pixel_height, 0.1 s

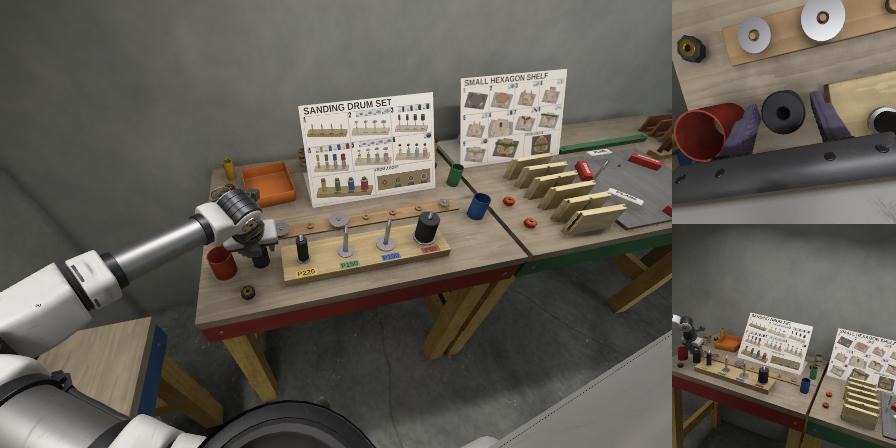R -197 571 471, -9 92 37, 97 0 23, 58. Base. Head -24 46. Camera 628, 0 71 70, 100 0 0

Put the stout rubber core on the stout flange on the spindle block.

R257248057500500500480
